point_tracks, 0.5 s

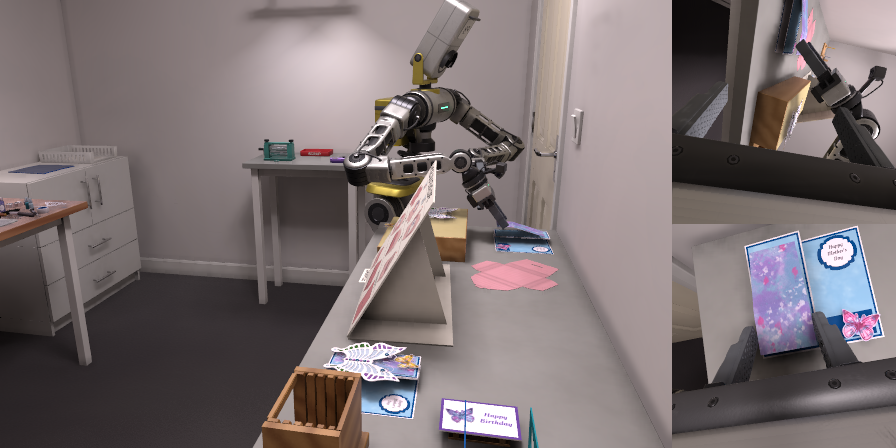R 472 -10 1567, 60 80 9, -22 27 -94, 58. L 465 -105 1772, -7 59 -81, -10 -81 -58, 110. Base. Camera 488, -2 -96 -28
0: (477.4, 185.3, 1.556)
1: (500.9, 215.7, 1.604)
2: (502.7, 223.0, 1.531)
10: (475.3, 170.9, 1.869)
11: (481.3, 172.7, 1.735)
12: (479.1, 206.8, 1.810)
base: (0.000, 0.000, 0.000)

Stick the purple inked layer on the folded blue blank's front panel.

0: (477.1, 192.5, 1.562)
1: (500.6, 221.7, 1.616)
2: (502.8, 230.8, 1.529)
